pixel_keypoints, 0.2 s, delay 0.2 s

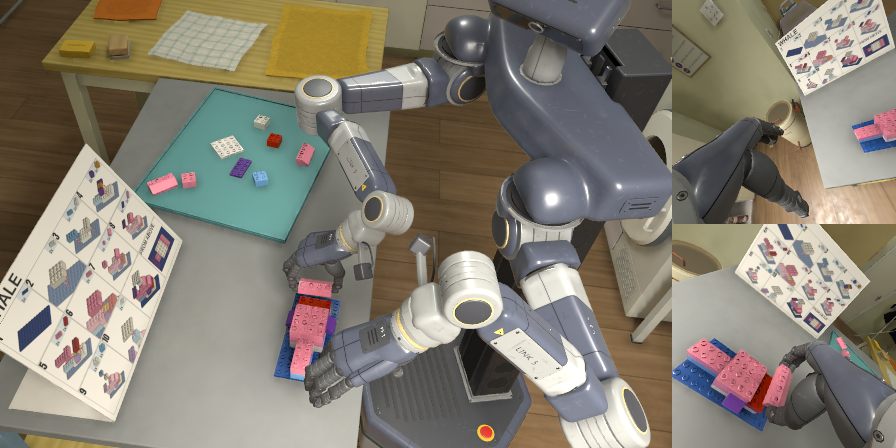R -39 117 1147, -5 67 74, -99 -13 4, 58, tips 16 10 124, 24 83 125, 7 83 125, -11 42 56, -22 42 51. L 27 209 829, -5 67 74, 99 -7 12, 96, tips 15 12 123, 21 -106 124, 4 -106 125, -13 -107 122, -28 -104 102. Base. Camera 1034, 5 -67 -74

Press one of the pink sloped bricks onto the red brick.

R480539503495602502463594503t502527496i499486498m500487497r500500500l500500500 L525653501 B500500500
